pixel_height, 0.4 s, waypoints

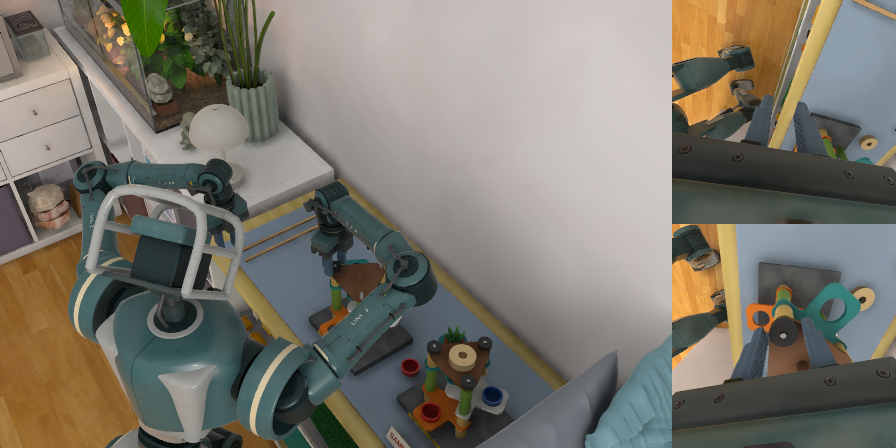R -43 1252 1212, 0 100 0, 60 0 80, 40. L -296 1214 1250, 0 100 0, 78 0 62, 25. Base. Camera 1480, -2 68 73, 100 3 0

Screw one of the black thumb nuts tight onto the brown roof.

R334264227500400500500 L227244265 B500500500
